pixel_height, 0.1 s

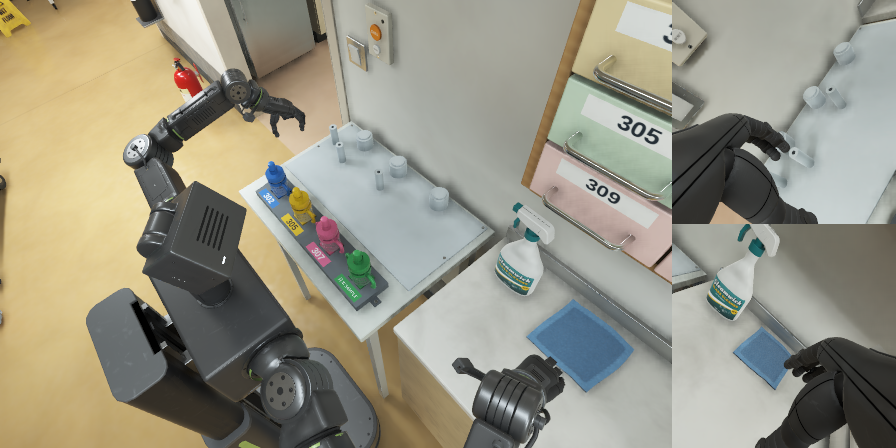R 204 768 187, 0 100 0, 80 0 60, 81, tips 13 -10 103, 18 89 104, 3 90 105, -11 90 102, -24 88 86. L -252 783 914, 0 100 0, -96 0 -29, 60, tips 12 -3 105, 20 -75 105, 5 -76 105, -8 -34 55, -18 -33 50. Base. Camera 1009, -12 80 58, 99 15 0

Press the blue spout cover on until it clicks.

done
